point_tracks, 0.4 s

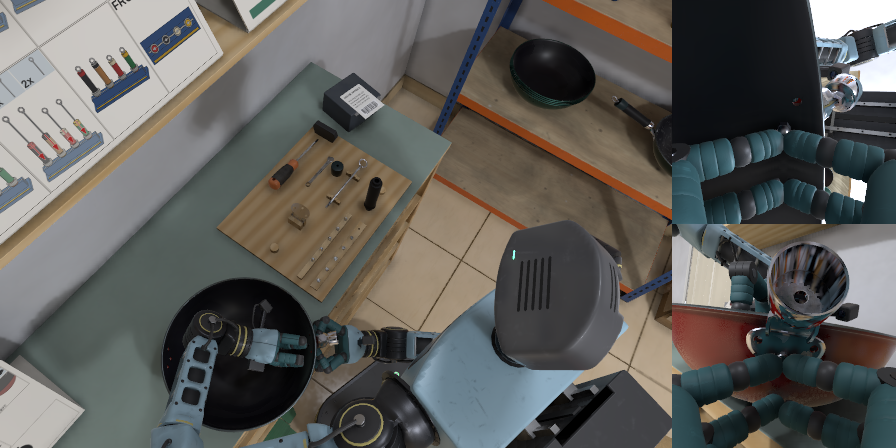R -65 260 1033, -91 -7 -41, -6 -95 31, 0, tips 19 -8 109, 19 7 109, -19 4 110, -19 -7 117. L -59 275 1008, 86 30 40, 48 -28 -83, 0, tips 19 7 109, 19 -8 109, -19 -6 107, -19 6 108. Base. Camera 1090, 9 -46 -88
0: (354.5, 343.2, 1.082)
1: (304.6, 349.6, 1.030)
2: (304.2, 340.0, 1.036)
3: (0.019, -0.008, 0.109)
4: (0.019, 0.007, 0.109)
5: (-0.019, 0.004, 0.110)
6: (-0.019, -0.007, 0.117)
10: (252.9, 343.1, 0.960)
11: (308.6, 354.5, 1.000)
12: (304.5, 355.0, 1.016)
13: (0.019, 0.007, 0.109)
14: (0.019, -0.008, 0.109)
15: (-0.019, -0.006, 0.107)
16: (-0.019, 0.006, 0.108)
base: (0.000, 0.000, 0.000)

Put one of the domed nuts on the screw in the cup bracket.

0: (354.1, 343.3, 1.081)
1: (304.1, 349.7, 1.029)
2: (303.7, 340.1, 1.035)
3: (0.019, -0.006, 0.108)
4: (0.019, 0.002, 0.105)
5: (-0.019, 0.002, 0.109)
6: (-0.019, -0.005, 0.116)
10: (253.2, 344.7, 0.959)
11: (305.9, 356.1, 1.013)
12: (302.5, 350.5, 1.029)
13: (0.019, 0.005, 0.108)
14: (0.019, -0.005, 0.108)
15: (-0.019, -0.004, 0.106)
16: (-0.019, 0.003, 0.106)
